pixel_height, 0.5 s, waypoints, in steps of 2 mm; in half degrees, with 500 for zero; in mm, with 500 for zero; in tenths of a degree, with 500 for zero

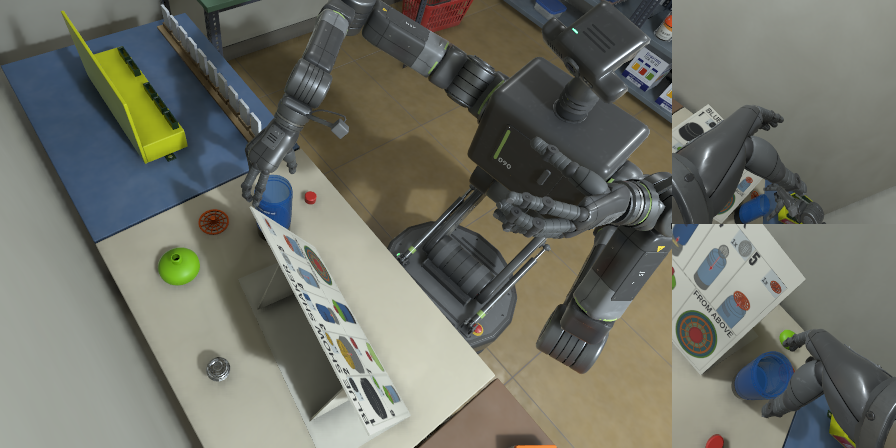R -45 767 580, 0 100 0, -67 0 -75, 96, tips 15 -10 123, 24 104 125, 6 104 125, -10 40 66, -21 39 59. L 296 427 370, -85 -9 51, 51 2 86, 96, tips 15 12 123, 21 -106 124, 4 -106 125, -13 -107 122, -28 -104 102. Base. Camera 1723, 10 84 54, 99 -11 0

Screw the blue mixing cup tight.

R272191465500500499489t500509501i500493500m500494500r500500500l499500500 L525171648500500500500
